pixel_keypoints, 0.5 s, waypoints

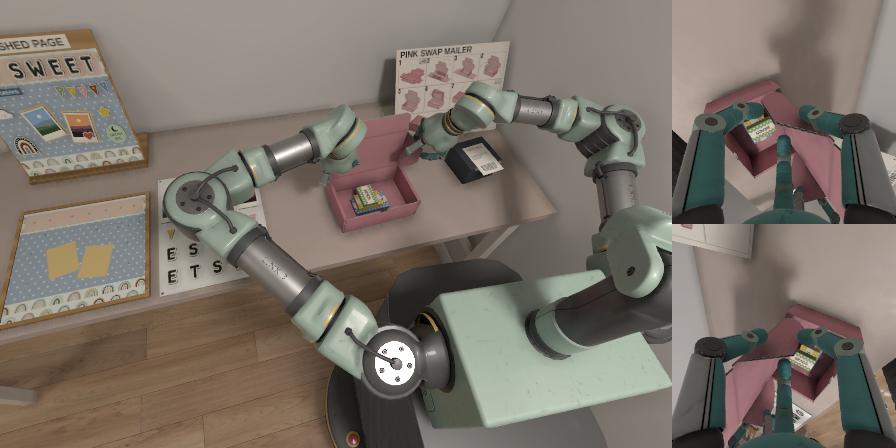R 218 -202 906, -31 17 93, -3 98 -18, 39, tips 0 -30 146, 23 12 146, -23 14 146. L -7 -147 854, -6 10 99, -54 -84 5, 45, tips 0 28 147, 30 -18 147, -24 -14 146. Base. Camera 822, 7 -52 -85

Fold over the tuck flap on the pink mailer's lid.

R625335440591357444596384448t500504500i500501500m503497499 L494377424489389437497420433t500496500i493505500m503502500 B500500500
